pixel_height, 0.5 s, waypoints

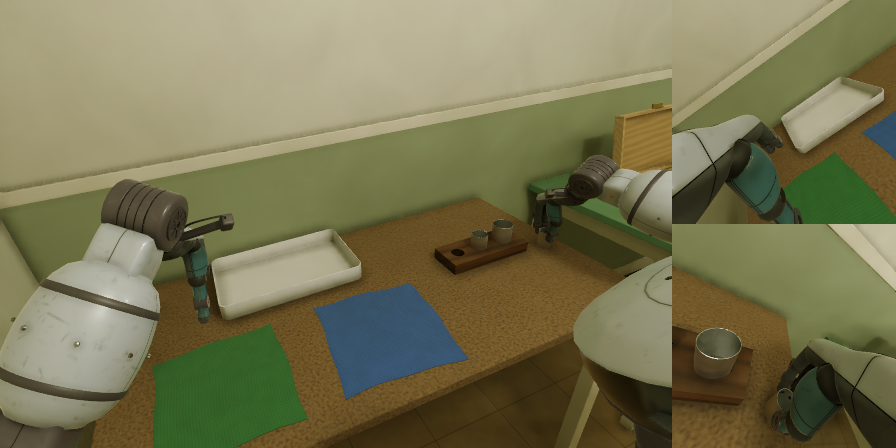R 585 620 983, 0 100 0, 1 0 100, 28, tips 21 30 153, 30 79 155, 6 77 154. L -292 437 567, 0 100 0, 34 0 -94, 119, tips 22 14 152, 30 -130 154, 6 -130 154. Base. Camera 671, -4 48 87, 100 8 0

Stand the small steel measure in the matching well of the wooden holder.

R545219090500500500485t501513497i500490497m500496498 B500500500
